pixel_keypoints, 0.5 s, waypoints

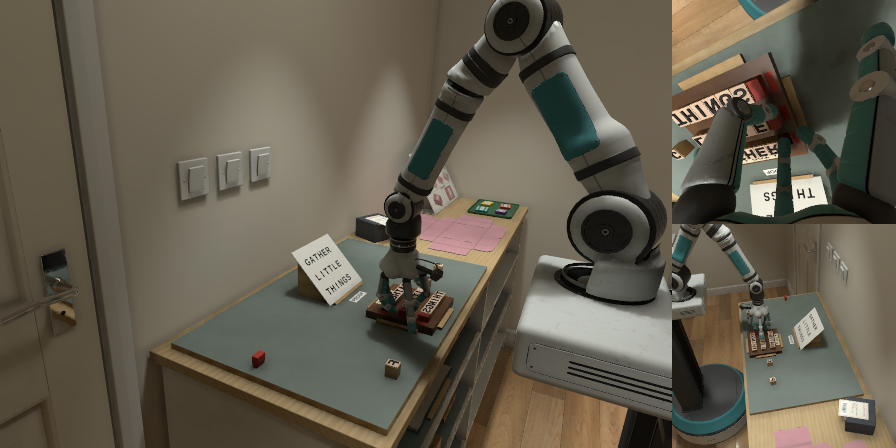R 155 193 1075, 3 93 36, -97 -6 24, 36, tips 0 -26 147, 108 -35 134, 14 19 146, -16 22 147, -105 -35 136. Base. Camera 566, 3 -95 -30

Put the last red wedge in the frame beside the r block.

R512562441524644422504629454t500497500i505498495m503503500r499501500l493498495 B500500500
